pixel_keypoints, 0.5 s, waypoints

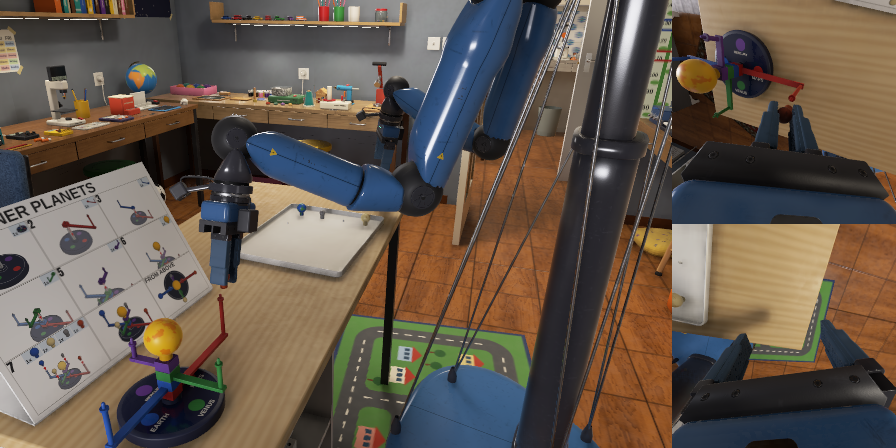R 141 -194 1524, -14 87 47, -10 -49 87, 94. L -184 85 811, -10 99 8, 31 -5 95, 18. Base. Camera 535, 2 -93 -38

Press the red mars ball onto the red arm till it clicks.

R552350500 L394470500392575495383579504 B500500500
